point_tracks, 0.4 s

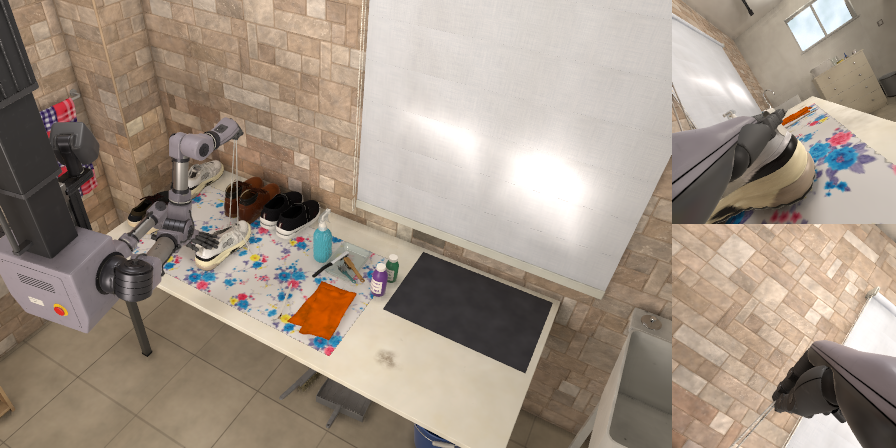R -357 -314 1944, 32 17 93, 40 -91 3, 0, tips 12 42 125, 21 49 125, 5 45 63, -12 43 56, -28 40 51. L -564 131 2240, 40 86 33, -84 19 52, 32, tips 55 -104 74, 31 -149 90, 5 -153 102, -20 -145 97, -46 -127 78. Base. Camera 2333, 2 -77 -64
0: (216.9, 123.2, 1.832)
1: (233.3, 137.2, 1.944)
2: (235.6, 132.0, 1.944)
3: (0.012, 0.042, 0.125)
4: (0.021, 0.049, 0.125)
5: (0.005, 0.045, 0.063)
6: (-0.012, 0.043, 0.056)
7: (-0.028, 0.040, 0.051)
10: (182.9, 230.1, 2.200)
11: (192.7, 256.0, 2.253)
12: (201.7, 254.1, 2.227)
13: (0.055, -0.104, 0.074)
14: (0.031, -0.149, 0.090)
15: (0.005, -0.153, 0.102)
16: (-0.020, -0.145, 0.097)
17: (-0.046, -0.127, 0.078)
base: (0.000, 0.000, 0.000)

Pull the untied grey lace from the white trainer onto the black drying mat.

0: (214.1, 110.3, 1.773)
1: (235.1, 121.3, 1.882)
2: (237.1, 115.8, 1.879)
3: (0.017, 0.064, 0.117)
4: (0.019, 0.030, 0.116)
6: (-0.012, 0.044, 0.055)
7: (-0.027, 0.040, 0.051)
10: (184.0, 232.8, 2.205)
11: (193.1, 258.9, 2.255)
12: (199.9, 257.8, 2.237)
13: (0.047, -0.106, 0.074)
14: (0.022, -0.147, 0.090)
15: (0.005, -0.153, 0.103)
16: (-0.010, -0.126, 0.115)
17: (-0.043, -0.128, 0.076)
